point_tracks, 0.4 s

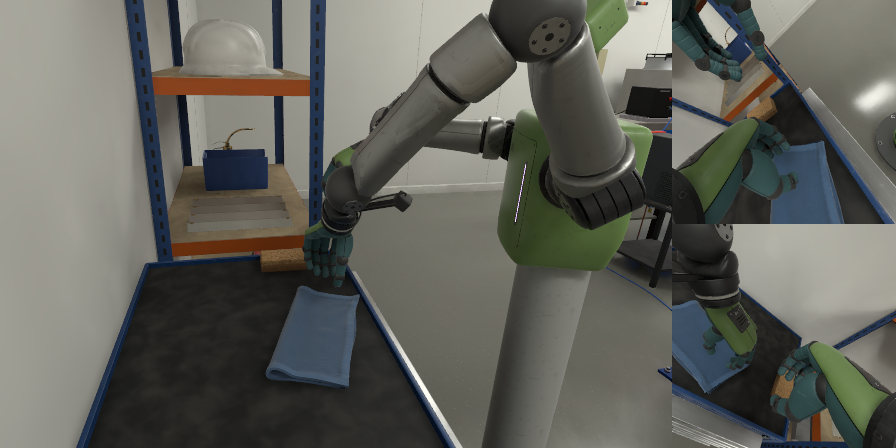R 22 -46 903, -13 93 35, -97 -5 -24, 31, tips 15 24 124, 21 70 125, 4 69 125, -13 70 122, -28 72 109. L -3 98 836, -5 95 31, 27 31 -91, 34, tips 15 -22 124, 21 -71 125, 4 -71 125, -13 -72 122, -27 -74 109. Camera 464, 3 -93 -35
0: (354.4, 143.1, 0.860)
1: (357.4, 201.5, 0.909)
2: (333.8, 200.1, 0.897)
3: (0.015, 0.024, 0.124)
4: (0.021, 0.070, 0.125)
5: (0.004, 0.069, 0.125)
6: (-0.013, 0.070, 0.122)
7: (-0.028, 0.072, 0.109)
10: (336.7, 214.4, 0.799)
11: (337.2, 280.6, 0.811)
12: (329.8, 268.6, 0.861)
13: (0.015, -0.022, 0.124)
14: (0.021, -0.071, 0.125)
15: (0.004, -0.071, 0.125)
16: (-0.013, -0.072, 0.122)
17: (-0.027, -0.074, 0.109)

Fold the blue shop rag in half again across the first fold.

0: (341.1, 124.5, 0.909)
1: (347.8, 180.5, 0.958)
2: (325.3, 180.4, 0.945)
10: (330.5, 219.1, 0.853)
11: (330.1, 281.5, 0.862)
12: (328.3, 270.7, 0.914)
16: (-0.013, -0.071, 0.122)
17: (-0.027, -0.073, 0.109)
